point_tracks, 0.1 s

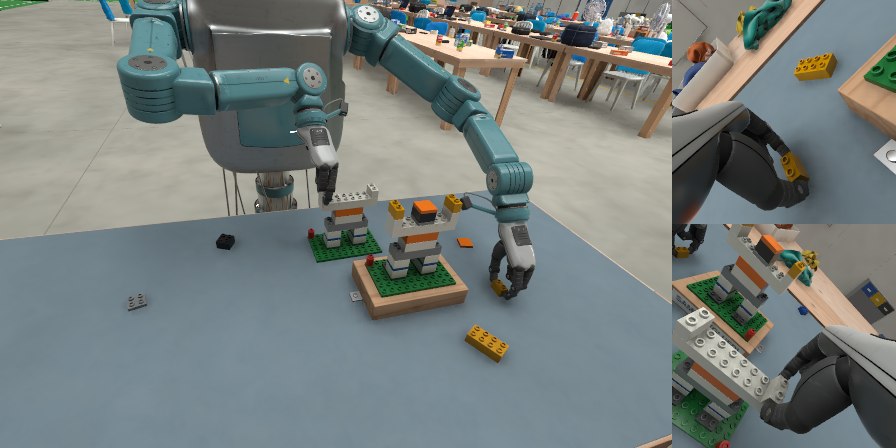R -26 -65 740, -5 82 57, 29 56 -78, 18, tips 15 24 124, 14 70 125, 6 45 63. L 348 129 732, -6 82 57, -22 -57 79, 20, tips 15 -22 124, 15 -71 125, 6 -43 74. Base. Camera 524, 6 -82 -57
0: (324.9, 138.4, 0.672)
1: (320.5, 188.2, 0.755)
2: (325.3, 197.1, 0.725)
3: (0.015, 0.024, 0.124)
4: (0.014, 0.070, 0.125)
5: (0.006, 0.045, 0.063)
10: (521.2, 239.2, 0.663)
11: (494.9, 277.8, 0.748)
12: (506.2, 291.3, 0.716)
13: (0.015, -0.022, 0.124)
14: (0.015, -0.071, 0.125)
15: (0.006, -0.043, 0.074)
base: (0.000, 0.000, 0.000)

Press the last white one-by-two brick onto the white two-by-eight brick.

0: (325.0, 133.8, 0.667)
1: (320.2, 183.7, 0.753)
2: (326.0, 194.1, 0.717)
3: (0.015, 0.018, 0.124)
4: (0.014, 0.075, 0.125)
5: (0.006, 0.044, 0.069)
10: (520.8, 239.5, 0.664)
11: (495.3, 278.8, 0.746)
12: (505.2, 290.6, 0.718)
13: (0.015, -0.026, 0.124)
14: (0.015, -0.067, 0.125)
